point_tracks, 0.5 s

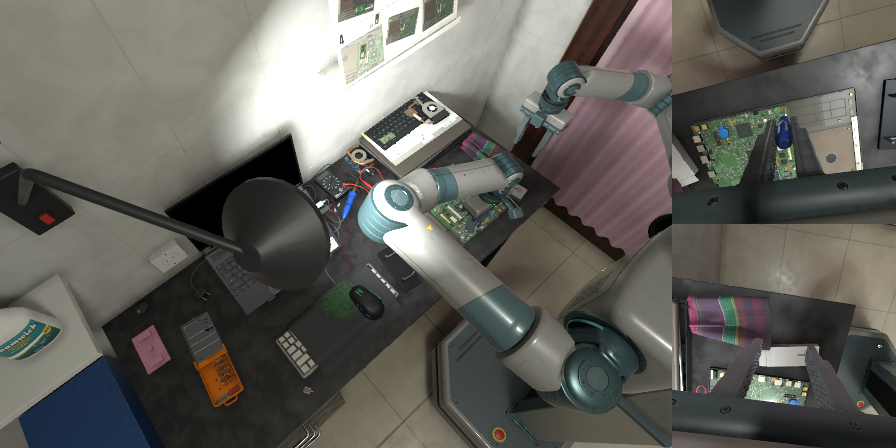R 595 -244 1211, 5 47 88, 64 66 -39, 60. L 399 3 1129, 5 48 88, -82 52 -24, 19. Base. Camera 1131, -5 -47 -88
0: (542.1, 117.2, 1.105)
1: (515.6, 137.1, 1.227)
2: (537.0, 152.1, 1.195)
10: (484.5, 202.2, 1.024)
11: (467.5, 227.4, 1.124)
12: (477.5, 220.4, 1.134)
base: (0.000, 0.000, 0.000)

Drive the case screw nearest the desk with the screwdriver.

0: (542.0, 117.1, 1.106)
1: (515.5, 137.1, 1.227)
2: (536.9, 152.1, 1.196)
10: (483.2, 203.3, 1.028)
11: (468.0, 223.1, 1.136)
12: (474.5, 226.2, 1.130)
